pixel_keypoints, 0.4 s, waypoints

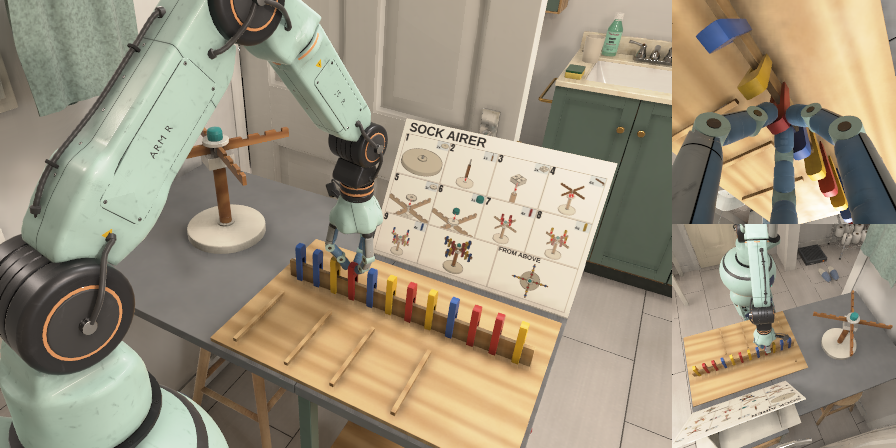R 36 73 1030, 0 83 55, 100 1 -1, 10, tips 0 -15 147, 9 5 147, -12 7 147. Base. Camera 1540, 0 -83 -55

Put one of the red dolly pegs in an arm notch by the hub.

R519471497513552497523552497t500512495i493495494m512492494 B500500500
